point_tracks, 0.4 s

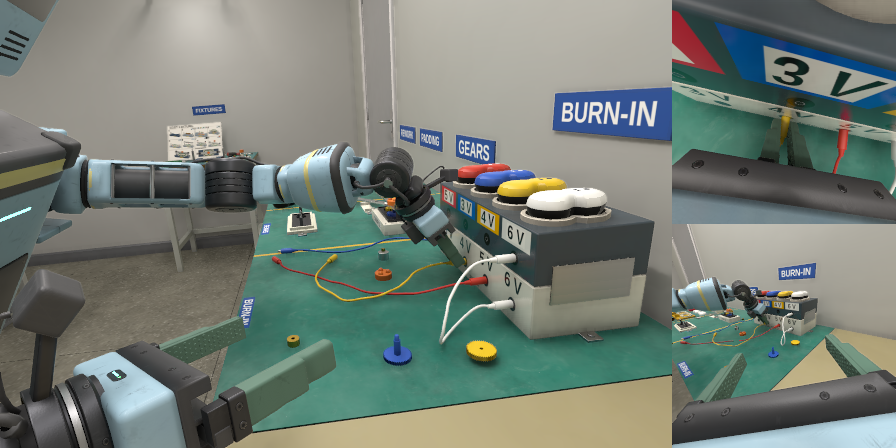R -54 95 317, 71 -19 68, 69 -3 -72, 110. L 224 64 751, 61 74 28, 10 28 -95, 11. Base. Camera 333, -8 -95 -29
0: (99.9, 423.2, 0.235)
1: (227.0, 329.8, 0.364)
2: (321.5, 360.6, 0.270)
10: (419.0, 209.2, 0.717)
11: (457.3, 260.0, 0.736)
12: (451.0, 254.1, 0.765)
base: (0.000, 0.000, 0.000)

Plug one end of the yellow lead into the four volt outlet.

0: (102.8, 423.7, 0.236)
1: (228.8, 330.3, 0.365)
2: (323.9, 361.3, 0.270)
10: (423.2, 209.2, 0.717)
11: (460.2, 258.8, 0.742)
12: (456.0, 255.0, 0.761)
